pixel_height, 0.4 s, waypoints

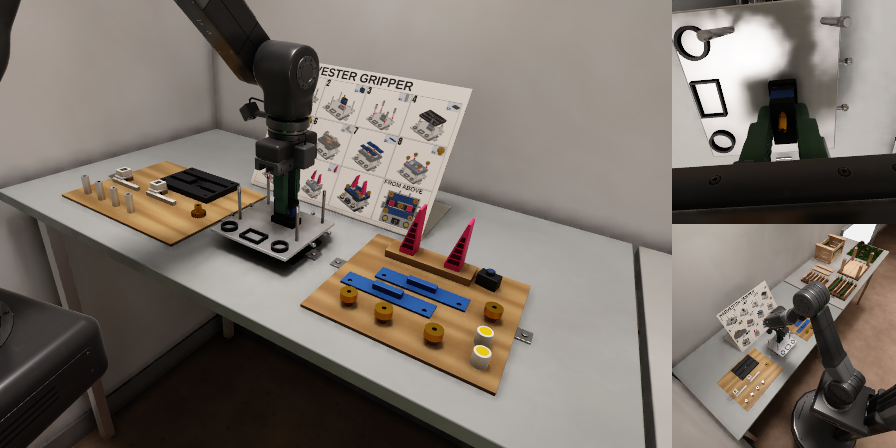R -63 329 676, 0 100 0, 51 0 86, 19. Base. Camera 399, 3 47 88, 100 -7 0

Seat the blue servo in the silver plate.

R286203068500500500481 B500500500
